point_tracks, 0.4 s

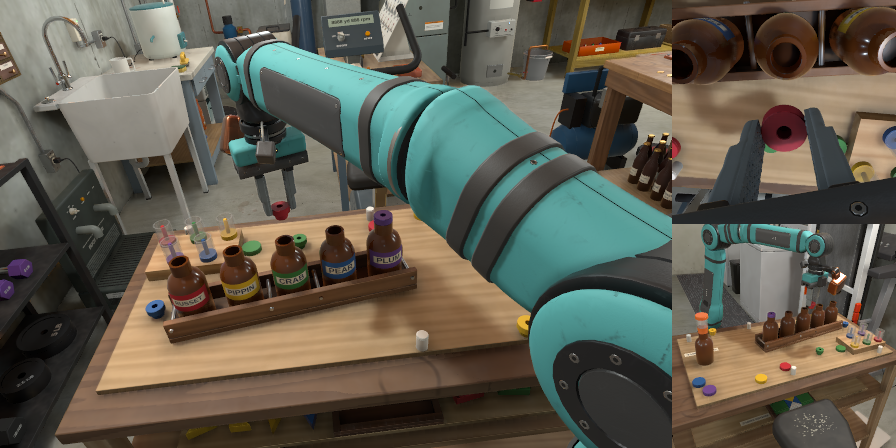R -96 -34 706, 9 82 56, -92 29 -27, 31. Camera 553, -8 -82 -56
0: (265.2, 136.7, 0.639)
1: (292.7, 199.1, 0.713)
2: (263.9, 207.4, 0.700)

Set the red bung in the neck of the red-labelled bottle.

0: (182.0, 139.4, 0.587)
1: (210.3, 209.2, 0.657)
2: (197.7, 213.3, 0.650)
